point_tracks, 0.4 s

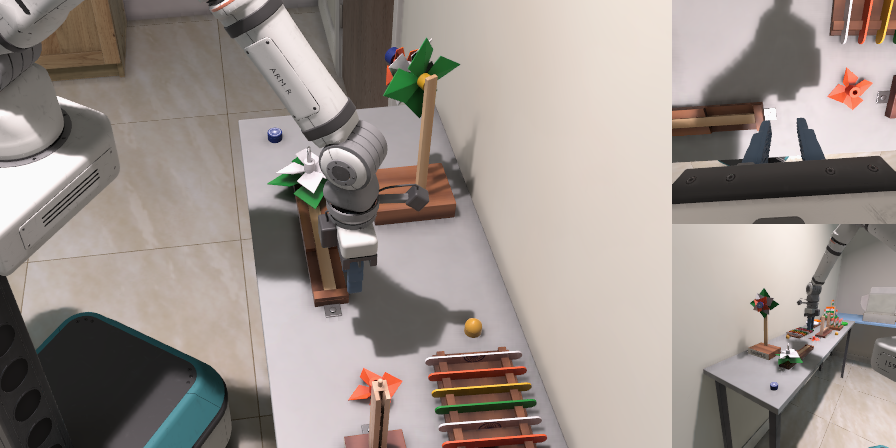R 23 72 1239, 1 71 71, 17 69 -70, 30. Base. Camera 1037, 0 -71 -70
0: (351.7, 213.2, 1.154)
1: (347.8, 260.6, 1.257)
2: (354.3, 286.5, 1.221)
base: (0.000, 0.000, 0.000)

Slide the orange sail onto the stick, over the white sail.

0: (368.6, 272.3, 1.104)
1: (362.3, 317.0, 1.206)
2: (371.3, 345.3, 1.171)
base: (0.000, 0.000, -0.001)
